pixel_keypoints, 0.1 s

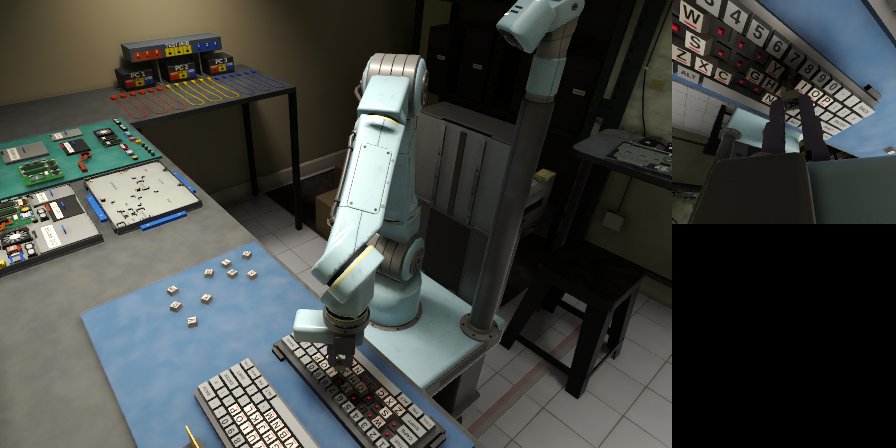R 15 216 713, -1 83 56, -100 -5 7, 15. Camera 1508, 1 -83 -56

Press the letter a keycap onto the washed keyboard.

R532641459538721469519726458
